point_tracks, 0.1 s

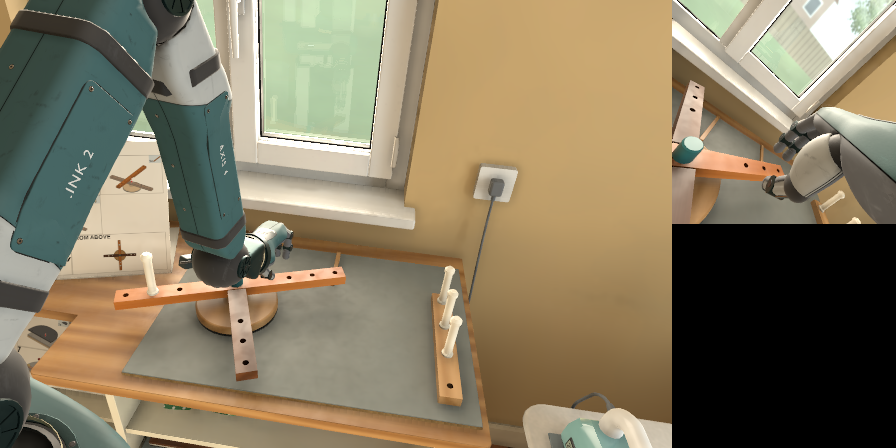R -112 73 867, 9 56 82, 35 -79 50, 32, tips 15 23 124, 24 70 125, 6 70 126. Base. Camera 706, 7 -84 -54
0: (260.5, 225.9, 0.769)
1: (268.7, 273.9, 0.854)
2: (280.5, 250.6, 0.880)
3: (0.015, 0.023, 0.124)
4: (0.024, 0.070, 0.125)
5: (0.006, 0.070, 0.126)
base: (0.000, 0.000, 0.000)

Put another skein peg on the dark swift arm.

0: (291.2, 230.4, 0.765)
1: (297.9, 278.5, 0.849)
2: (311.3, 255.4, 0.874)
5: (0.006, 0.071, 0.125)
